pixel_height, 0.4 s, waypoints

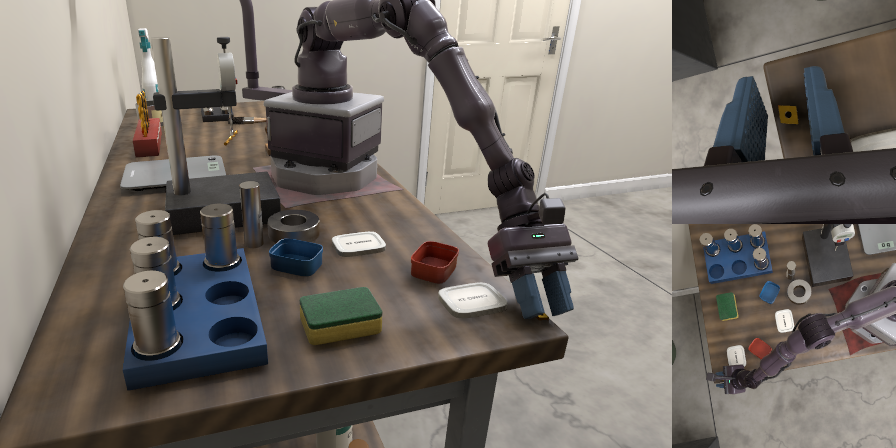R 272 377 542, 13 68 -72, -98 0 -18, 30. Camera 400, 0 43 90, 100 0 0

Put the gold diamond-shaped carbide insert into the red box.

R545305023500500499470
